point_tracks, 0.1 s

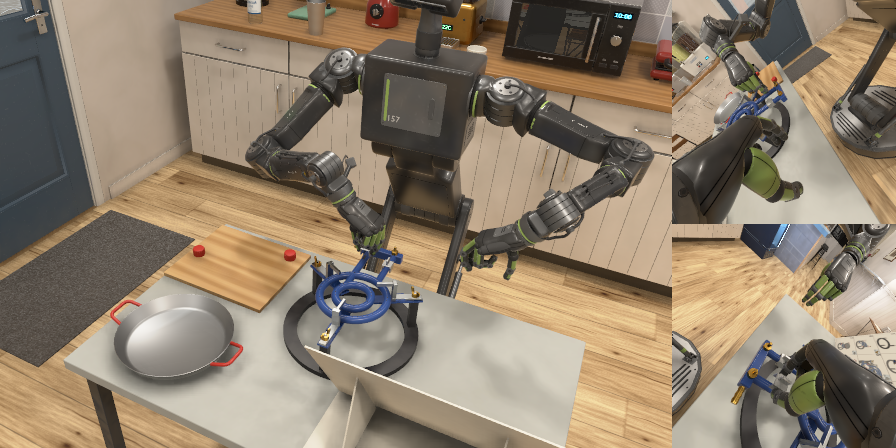R 73 59 1409, -3 83 55, 91 25 -34, 9, tips 17 30 124, 16 62 125, 7 45 63, -10 43 56, -22 42 51. L 337 100 1314, -2 81 59, 91 26 -32, 66, tips 15 -6 124, 23 -87 125, 6 -87 125, -10 -40 66, -22 -39 60. Base. Camera 967, 3 -83 -56
0: (368.6, 204.9, 1.343)
1: (360.1, 246.3, 1.414)
2: (371.2, 249.5, 1.404)
3: (0.017, 0.030, 0.124)
4: (0.016, 0.062, 0.125)
5: (0.007, 0.045, 0.063)
6: (-0.010, 0.043, 0.056)
7: (-0.022, 0.042, 0.051)
10: (497.6, 224.5, 1.242)
11: (507.1, 273.7, 1.300)
12: (468.3, 262.7, 1.327)
13: (0.015, -0.006, 0.124)
14: (0.023, -0.087, 0.125)
15: (0.006, -0.087, 0.125)
16: (-0.010, -0.040, 0.066)
17: (-0.022, -0.039, 0.060)
base: (0.000, 0.000, 0.000)

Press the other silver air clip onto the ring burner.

0: (368.2, 204.7, 1.344)
1: (361.4, 246.6, 1.413)
2: (369.2, 248.9, 1.406)
3: (0.018, 0.046, 0.119)
4: (0.018, 0.048, 0.120)
6: (-0.011, 0.044, 0.055)
7: (-0.021, 0.041, 0.051)
10: (497.7, 224.7, 1.242)
11: (507.3, 273.8, 1.300)
12: (468.4, 262.8, 1.327)
14: (0.024, -0.088, 0.126)
15: (0.006, -0.088, 0.125)
16: (-0.010, -0.040, 0.065)
17: (-0.021, -0.039, 0.059)
